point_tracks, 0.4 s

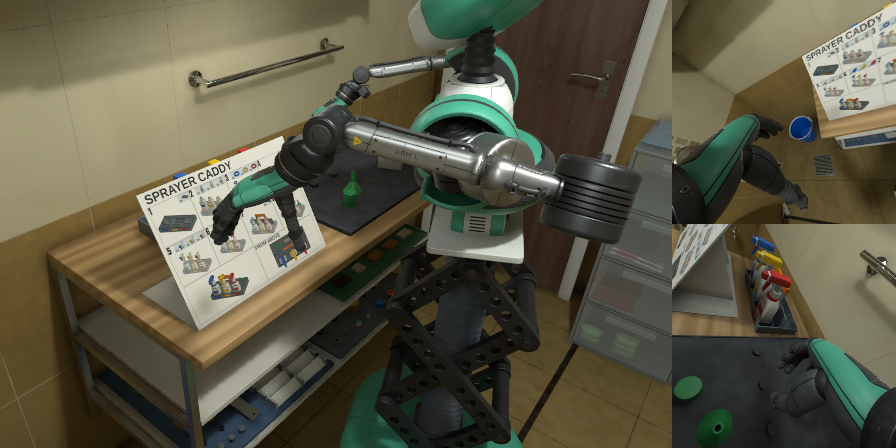R -31 -235 1642, -3 90 43, -97 8 -24, 37, tips 15 21 124, 24 73 125, 6 73 125, -10 40 66, -21 39 60. L -112 20 851, -3 86 52, 96 17 -21, 96, tips 15 12 123, 21 -106 124, 4 -106 125, -12 -107 122, -28 -104 102. Base. Camera 797, 4 -85 -52
0: (325.3, 102.7, 1.591)
1: (333.7, 142.8, 1.649)
2: (314.9, 143.7, 1.635)
3: (0.015, 0.021, 0.124)
4: (0.024, 0.073, 0.125)
5: (0.006, 0.073, 0.125)
6: (-0.010, 0.040, 0.066)
7: (-0.021, 0.039, 0.060)
10: (258.9, 164.4, 0.790)
11: (297.7, 242.5, 0.839)
12: (226.7, 229.6, 0.864)
13: (0.015, 0.012, 0.123)
14: (0.021, -0.106, 0.124)
15: (0.004, -0.106, 0.125)
16: (-0.012, -0.107, 0.122)
17: (-0.028, -0.104, 0.102)
base: (0.000, 0.000, 0.000)

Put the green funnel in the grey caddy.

0: (351.4, 117.3, 1.581)
1: (358.5, 155.0, 1.652)
2: (340.9, 157.7, 1.632)
6: (-0.010, 0.040, 0.065)
7: (-0.021, 0.039, 0.059)
10: (258.8, 164.6, 0.790)
11: (297.6, 242.6, 0.839)
12: (226.6, 229.7, 0.864)
